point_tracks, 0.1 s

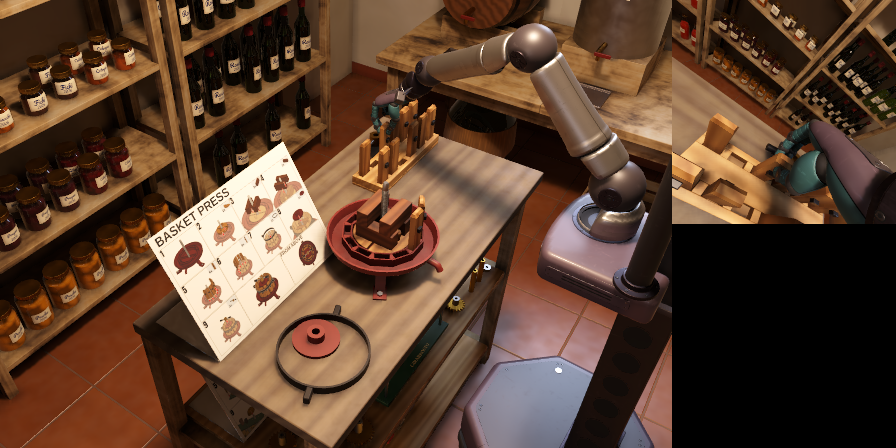R 137 -264 1853, 0 76 65, -82 -38 43, 9, tips 15 36 124, 23 60 125, 7 59 125, -10 40 59, -21 40 53. Base. Camera 1119, 0 -76 -65
0: (386.3, 90.1, 1.775)
1: (388.5, 129.9, 1.847)
2: (379.6, 126.7, 1.859)
3: (0.015, 0.036, 0.124)
4: (0.023, 0.060, 0.125)
5: (0.007, 0.059, 0.125)
6: (-0.010, 0.040, 0.059)
7: (-0.021, 0.040, 0.053)
base: (0.000, 0.000, 0.000)

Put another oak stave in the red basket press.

0: (386.4, 86.4, 1.767)
1: (387.2, 126.0, 1.841)
2: (381.0, 123.8, 1.850)
3: (0.017, 0.051, 0.118)
4: (0.023, 0.050, 0.122)
5: (0.006, 0.051, 0.121)
6: (-0.010, 0.041, 0.057)
7: (-0.021, 0.040, 0.052)
